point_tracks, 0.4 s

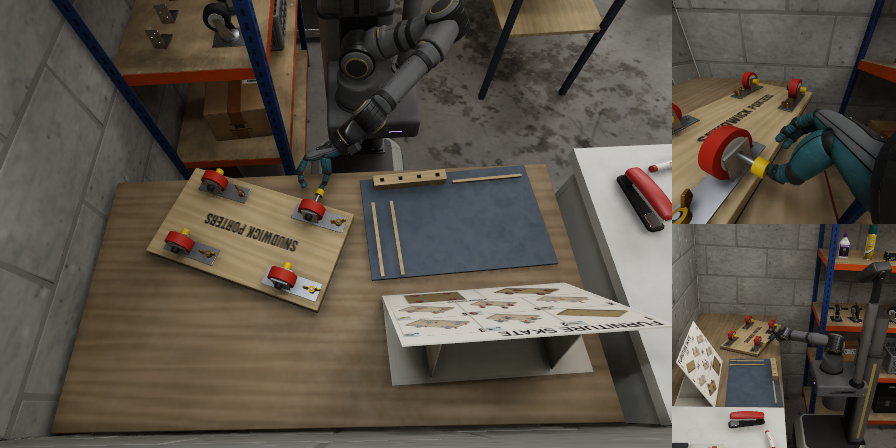R -59 -98 969, -17 91 38, -96 -24 14, 30, tips 8 18 104, 20 60 105, 6 61 105. Base. Camera 890, -5 -44 -90
0: (319.0, 136.4, 0.924)
1: (321.1, 186.2, 0.966)
2: (302.2, 181.8, 0.973)
3: (0.008, 0.018, 0.104)
4: (0.020, 0.060, 0.105)
5: (0.006, 0.061, 0.105)
base: (0.000, 0.000, 0.000)

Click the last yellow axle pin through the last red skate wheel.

0: (315.2, 144.8, 0.913)
1: (317.5, 194.8, 0.955)
2: (298.0, 190.1, 0.962)
3: (0.015, 0.018, 0.105)
4: (0.020, 0.061, 0.105)
